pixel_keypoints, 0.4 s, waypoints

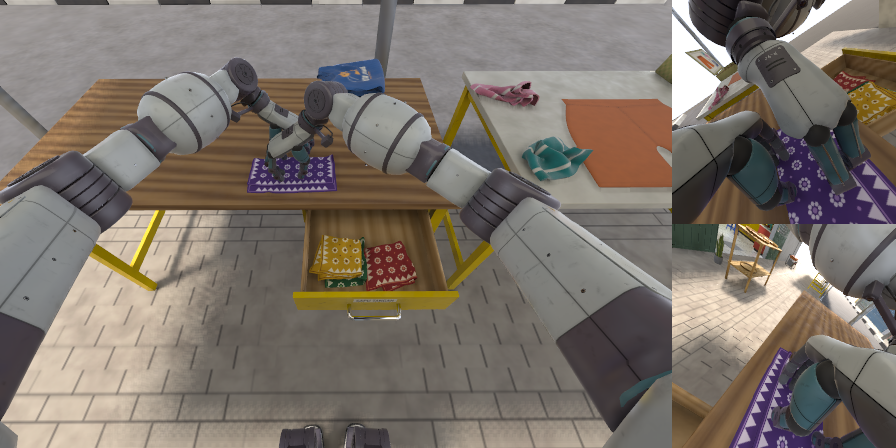R -136 -149 790, 0 54 84, -100 2 -1, 38, tips 21 29 153, 30 87 155, 6 87 154. L -137 -221 839, 0 58 81, -100 2 -2, 37, tips 21 -29 153, 30 -87 155, 6 -87 155. Base. Head 0 56. Camera 1409, 0 -56 -83

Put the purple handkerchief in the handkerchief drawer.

R449382517464427516447428515t500501500i500499500m500500500 L452351515450400513465399513t500499500i500501500m500501500 B500500500 E500497
